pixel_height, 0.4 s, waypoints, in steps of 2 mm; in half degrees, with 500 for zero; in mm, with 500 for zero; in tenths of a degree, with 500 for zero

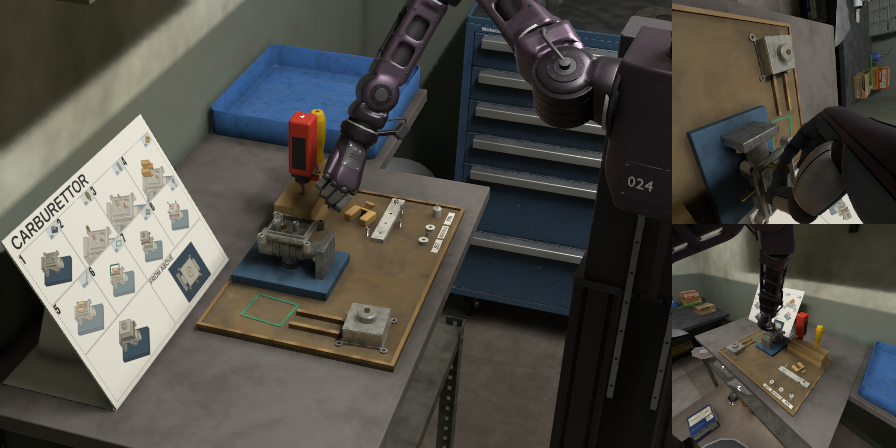R 0 958 1618, -49 83 26, -3 29 -96, 1, tips 15 29 90, 15 46 92, 6 37 57, -8 35 51, -18 34 46. Base. Camera 2002, 1 53 85, 100 -1 0

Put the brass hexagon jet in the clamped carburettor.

R308203522488525527499t500503499i500498499m500500500r500500500l500500500 B500500500
